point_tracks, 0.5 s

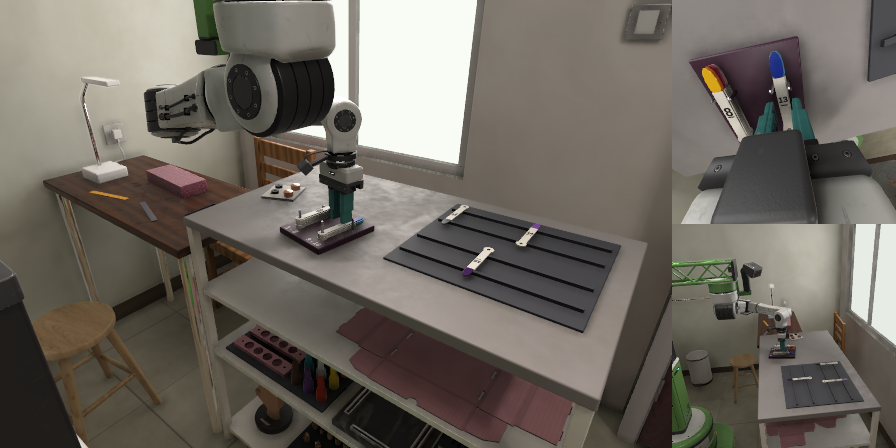R 12 -20 989, 1 90 44, 65 33 -68, 24. Base. Camera 1321, -1 -90 -44
0: (339.8, 164.2, 0.937)
1: (333.8, 211.3, 1.004)
2: (346.5, 217.3, 0.974)
base: (0.000, 0.000, 0.000)

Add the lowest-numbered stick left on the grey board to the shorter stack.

0: (380.5, 148.8, 0.916)
1: (371.2, 198.1, 0.983)
2: (385.9, 203.6, 0.954)
